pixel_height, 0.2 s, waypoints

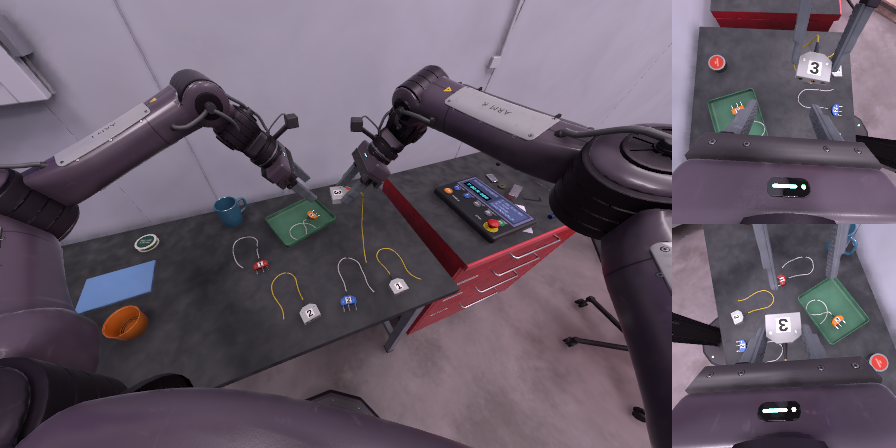R 20 365 444, -61 78 -11, -17 0 98, 49. L -73 363 461, 57 80 16, 28 0 -96, 76. Camera 639, 0 74 67, 100 0 0

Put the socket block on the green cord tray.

R343191274500499500491 L312187290500508499500
